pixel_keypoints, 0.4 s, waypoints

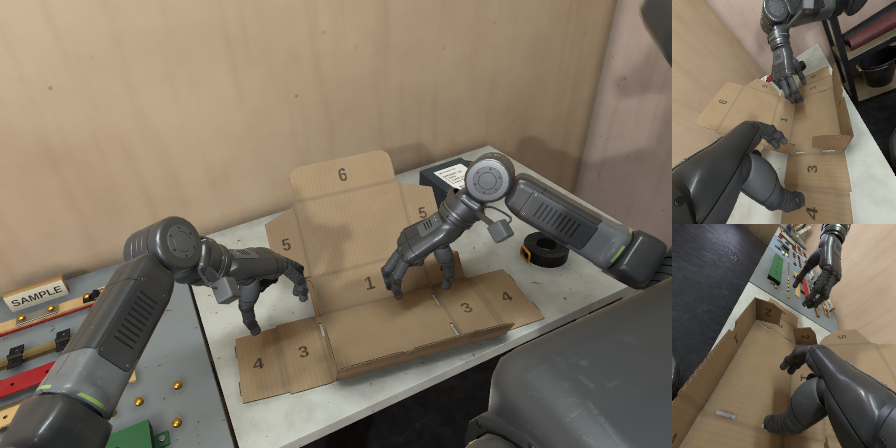R 146 107 835, 8 81 58, -99 12 -4, 70, tips 15 4 125, 24 88 125, 6 89 125, -10 40 66, -21 39 60. L -91 132 753, 19 78 60, -71 53 -46, 75, tips 15 -3 125, 24 -92 126, 6 -93 125, -10 -40 65, -21 -39 59. Base. Camera 658, -10 -81 -58

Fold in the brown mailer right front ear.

R616486460630578457581573470t500500500i500500500m500498500r500500500l500500500 L438526506427636510477598494t500500500i500501500m500502500r500500500l500499500 B501500500
